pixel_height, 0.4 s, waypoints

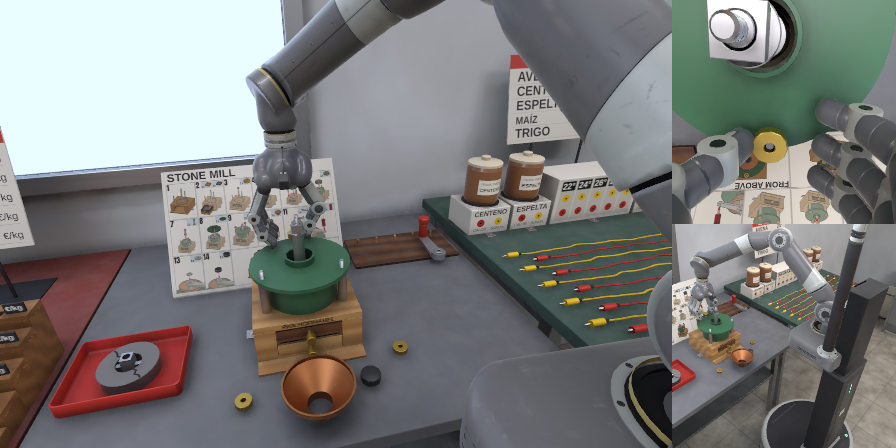R -110 346 683, -1 100 0, -99 -1 -10, 45, tips 0 -36 176, 30 32 178, 0 33 178, -30 32 178. Base. Camera 533, -1 44 90, 100 3 0

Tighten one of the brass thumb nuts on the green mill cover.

R278234186501488499490t500503499i500500500m500500500r500500500 B500500500
